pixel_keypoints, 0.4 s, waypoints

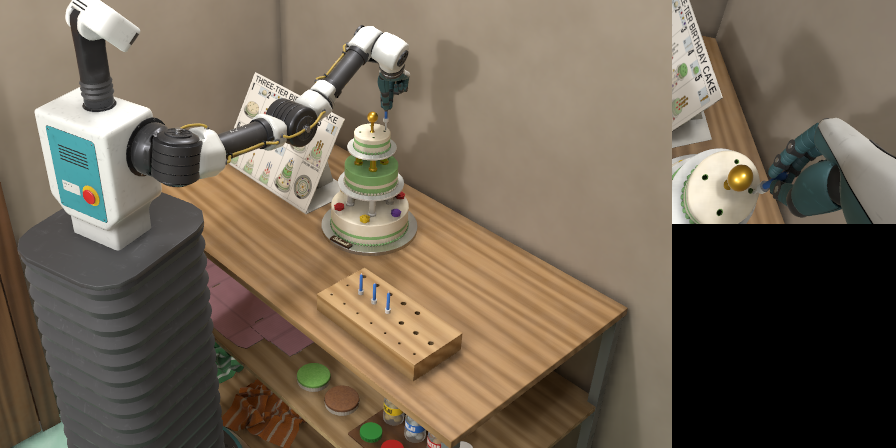R 133 -314 2308, 0 82 57, 14 -56 82, 0, tips 15 39 124, 24 54 126, 6 50 125, -10 41 61, -21 39 55. Base. Camera 1443, 0 -82 -57

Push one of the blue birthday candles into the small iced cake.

R551259499549326498549318501t501505498i499497499m500499500r500500500l501499501 B500500500
